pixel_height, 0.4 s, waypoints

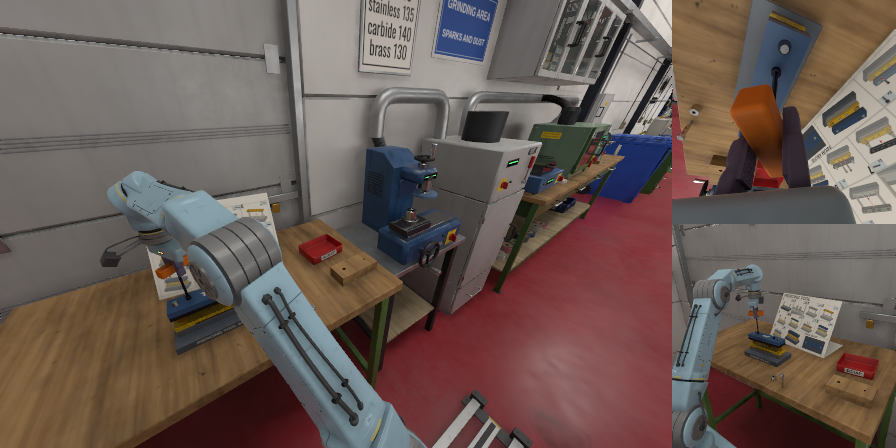R -407 364 440, -1 100 1, -92 -1 39, 21. Base. Camera 585, 0 48 88, 100 0 0

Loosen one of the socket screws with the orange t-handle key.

R171270221501397498479
